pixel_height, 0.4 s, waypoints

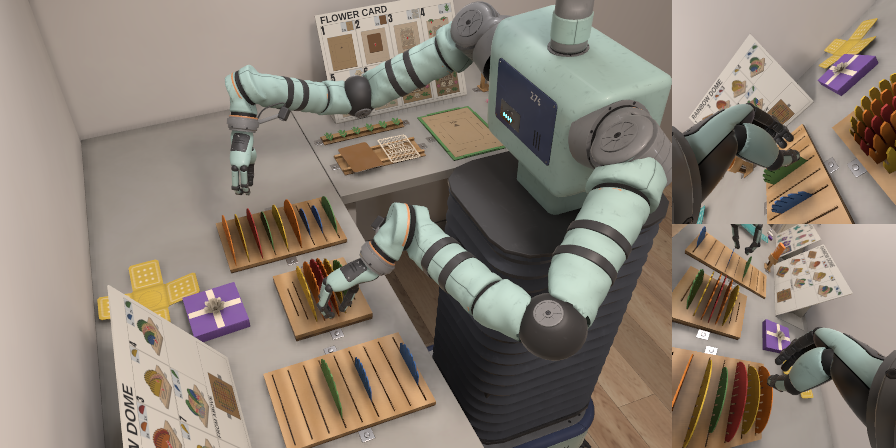R -214 799 1032, 0 100 1, -23 1 -97, 16, tips 12 25 105, 17 54 105, 4 54 105. L -30 848 733, -17 98 -6, 89 18 41, 13, tips 12 -27 104, 17 -52 106, 3 -52 105. Base. Camera 972, -2 66 75, 100 4 0

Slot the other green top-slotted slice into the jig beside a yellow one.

R247185173500500500501t500500500i500500500m500499500 L330357102502509487501t500500500i501500500m500499500 B500500500
